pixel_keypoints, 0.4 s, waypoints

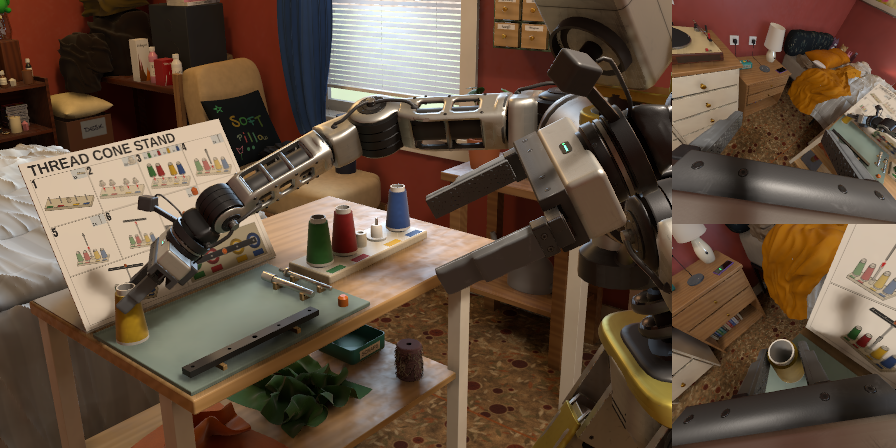R -330 117 1252, -73 68 11, -17 -33 93, 39. L 88 9 616, -86 43 26, 4 -46 89, 110. Base. Camera 1407, -4 -94 -34

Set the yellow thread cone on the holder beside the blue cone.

R346472488291559491293541484 B500500500
